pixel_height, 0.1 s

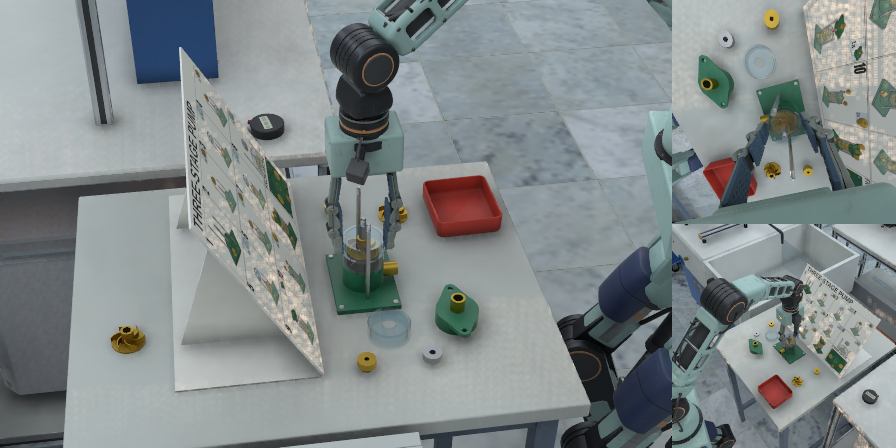R 33 971 1202, 1 100 1, -99 1 -15, 57. Base. Camera 1059, 0 62 78, 100 0 0

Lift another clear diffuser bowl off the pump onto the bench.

R362229097500500500488
